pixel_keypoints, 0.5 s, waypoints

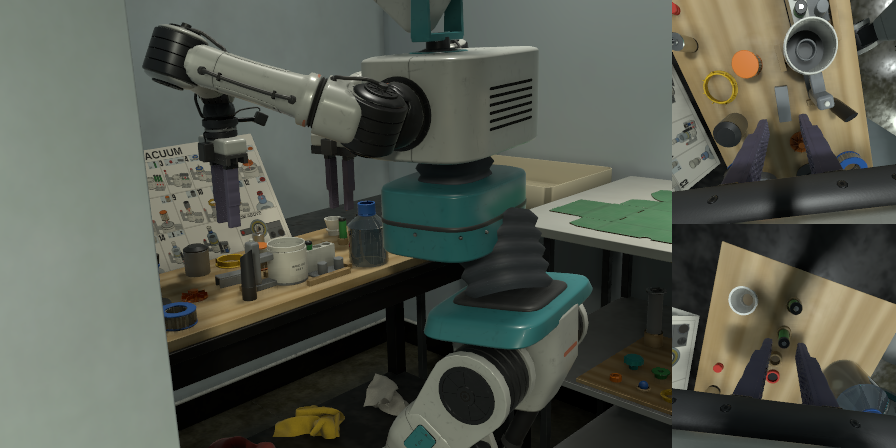R 13 -48 1725, 6 97 26, 78 12 -62, 33. L -216 -10 1479, 5 97 25, 54 19 -82, 42. Base. Camera 512, -6 -97 -25

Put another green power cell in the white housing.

R502393500 L390462513403553514390543514 B500500500
